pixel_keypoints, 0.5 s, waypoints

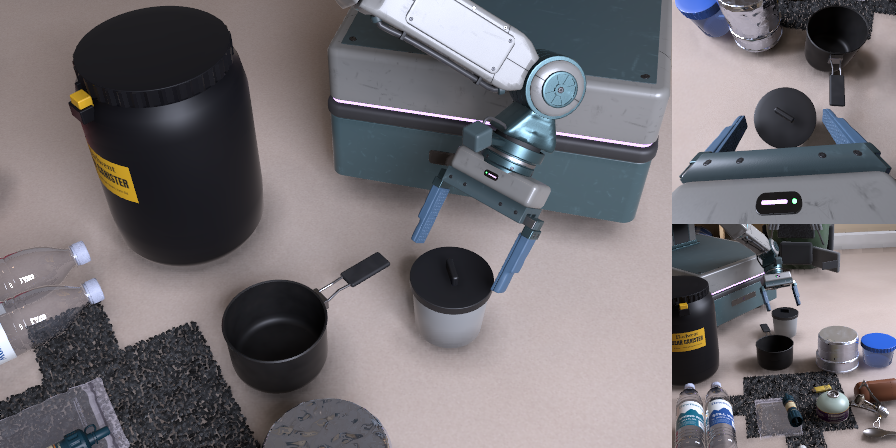R 148 39 974, -40 88 25, -71 -47 52, 110. Camera 833, -5 -71 -70

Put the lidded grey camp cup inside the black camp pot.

R656447510656620510572540510
